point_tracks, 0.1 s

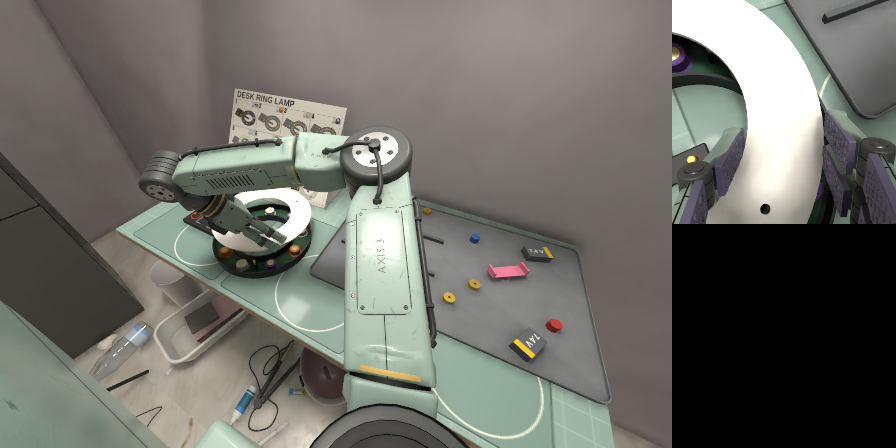R -159 26 622, 55 44 71, 55 45 -70, 55. Base. Head 28 43. Camera 521, 0 -73 -68
0: (227.9, 210.2, 0.537)
1: (264.2, 226.5, 0.649)
2: (275.6, 241.4, 0.596)
base: (0.000, 0.000, 0.000)
head: (0.495, 0.750)

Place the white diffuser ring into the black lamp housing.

0: (221.9, 212.5, 0.544)
1: (259.9, 229.5, 0.651)
2: (268.2, 242.4, 0.607)
